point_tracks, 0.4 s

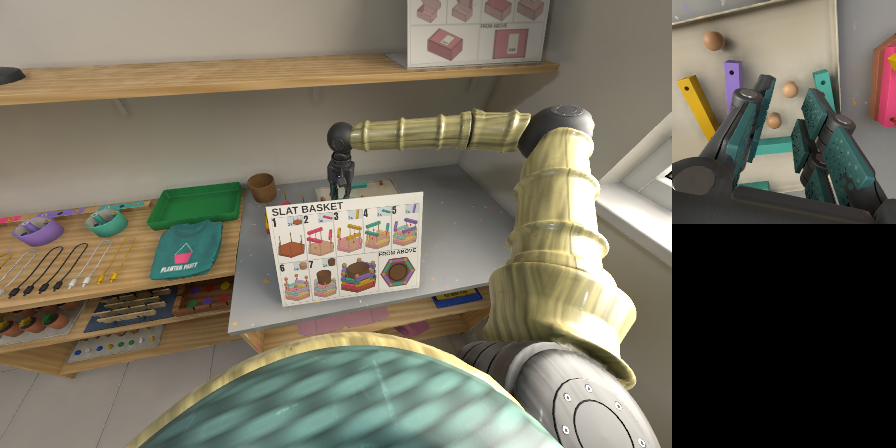R 16 -92 822, 0 69 73, -96 -20 19, 27. Base. Head -20 47. Camera 651, 0 -68 -73
0: (340.0, 169.7, 0.735)
1: (345.7, 199.0, 0.818)
2: (333.3, 196.7, 0.826)
base: (0.000, 0.000, 0.000)
head: (-0.350, 0.820)

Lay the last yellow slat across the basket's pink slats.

0: (361.7, 170.8, 0.773)
1: (365.4, 197.5, 0.860)
2: (353.1, 197.7, 0.860)
